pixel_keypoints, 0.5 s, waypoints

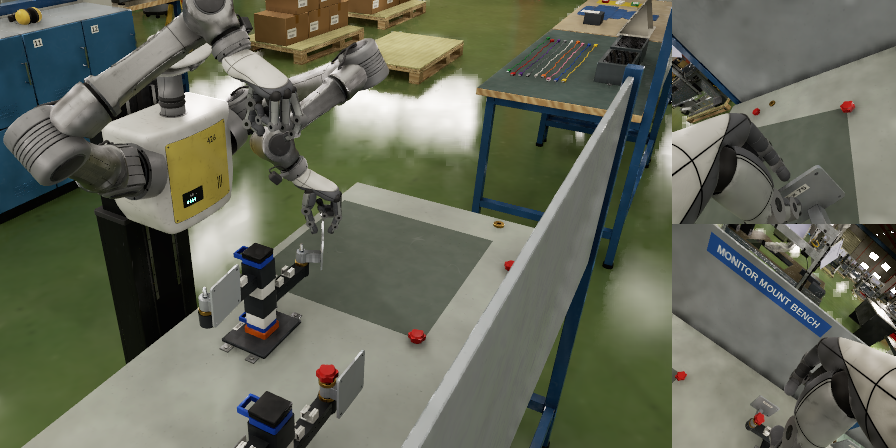R -106 -148 1074, -1 87 49, 86 26 -44, 22, tips 15 24 122, 17 78 123, 7 47 80, -11 43 71. L -31 9 1489, -1 88 48, -100 1 -4, 10, tips 15 -31 135, 17 -70 135, 7 -47 80, -11 -44 71. Base. Camera 940, 1 -87 -50

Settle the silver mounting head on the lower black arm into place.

R434264500428365499446371501t500500500i500500500m500500500r500500499 L486436501481505501490505501t501495499i500503500m500500500r500500500 B500500500
